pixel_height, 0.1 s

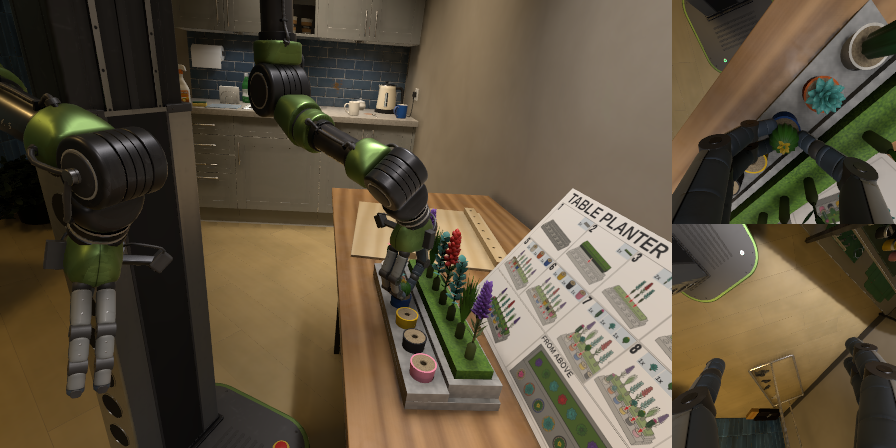R -283 334 345, -9 93 -35, 62 -22 -76, 126, tips 0 -75 146, 12 74 147, -12 74 147. L 152 382 597, -2 100 0, 77 2 64, 19, tips 0 20 144, 12 -16 146, -12 -15 145. Base. Camera 453, 3 40 92, 100 -6 0

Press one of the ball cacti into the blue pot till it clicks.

R082350119500500500500i500500500m500500500 L402286071500500501484t500478491i500516494m500517494 B500500500
